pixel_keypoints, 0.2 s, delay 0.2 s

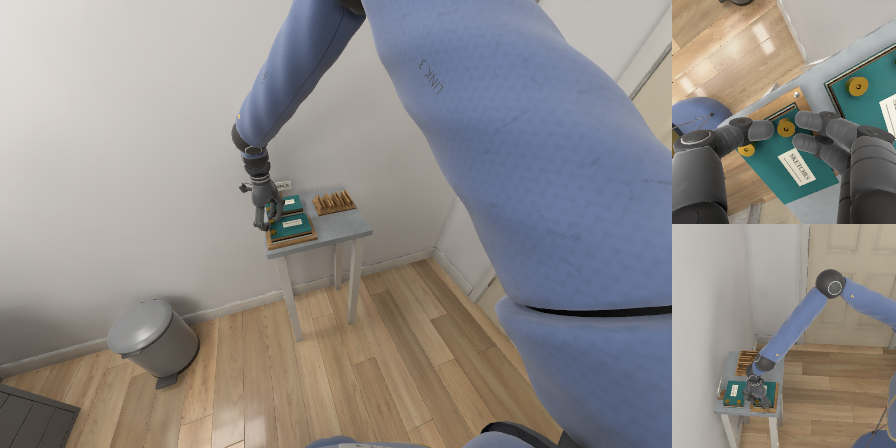R -242 -4 839, 0 76 65, 27 -63 73, 23, tips 0 -23 158, 15 22 160, -15 22 160. Base. Camera 588, 0 -76 -65

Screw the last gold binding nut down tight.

R429457501433501505437494496t500503500i500497500m500497500 B500500500
